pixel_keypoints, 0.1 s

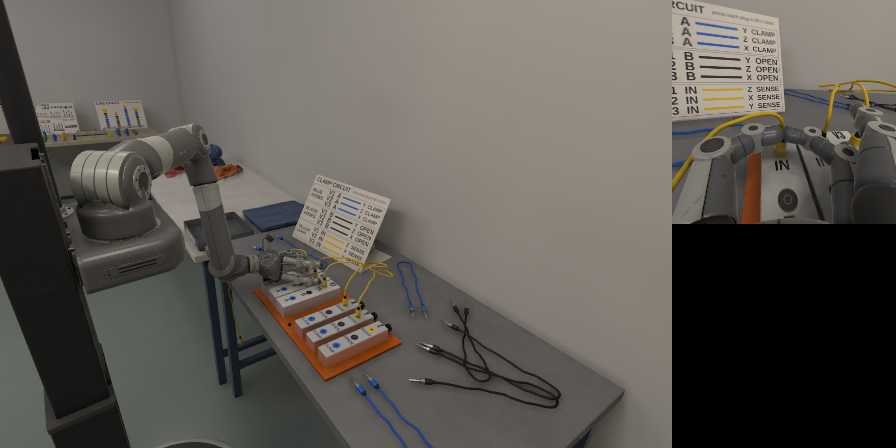R -103 130 1333, 91 -2 42, 41 33 -85, 0, tips 0 -13 160, 30 94 177, 0 8 162, -30 94 177. Base. Camera 1619, 3 -91 -41

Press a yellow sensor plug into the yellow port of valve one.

R436560500468555505471560498t500518487i500499500m500472479r500500500 B500500500
